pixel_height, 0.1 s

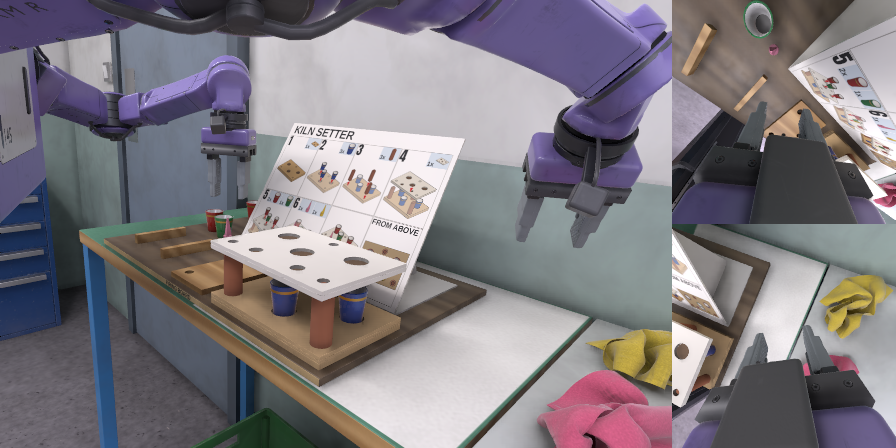R 263 121 505, 12 83 55, 98 0 -21, 52. L -204 166 865, 0 100 0, 99 0 -17, 47. Base. Camera 307, 1 25 97, 100 -6 0

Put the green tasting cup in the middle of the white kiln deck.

R549229186 L226192128500488500507 B500500500
